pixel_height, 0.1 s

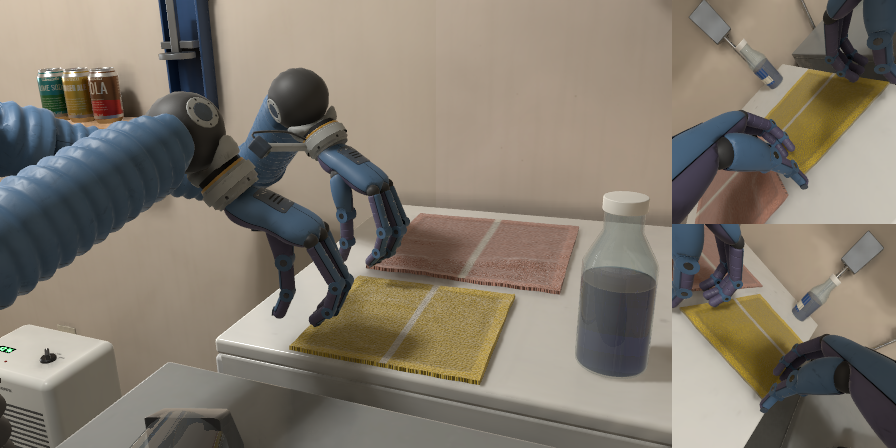R -58 323 681, 4 100 4, 97 -3 -26, 36, tips 15 16 144, 23 67 142, 6 67 142, -10 68 137. L 15 324 847, 0 100 -6, -84 3 54, 36, tips 15 -16 145, 23 -67 142, 6 -67 142, -10 -68 137. Camera 371, -1 31 95, 100 5 0

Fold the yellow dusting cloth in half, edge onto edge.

R298313038500500500501t500500500i500500500m500500500r500500500 L356259037500500500500t500500500i500500500m500500500r500500500
